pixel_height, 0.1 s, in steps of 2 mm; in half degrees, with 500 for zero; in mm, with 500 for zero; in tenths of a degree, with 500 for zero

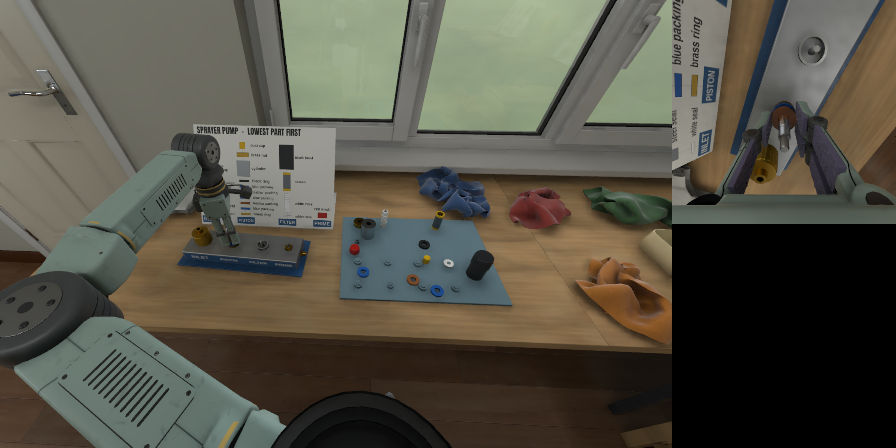R -286 513 495, 0 100 0, 27 0 -96, 29. Base. Camera 1321, 0 69 72, 100 0 0

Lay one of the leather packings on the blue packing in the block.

R230235400500500500490
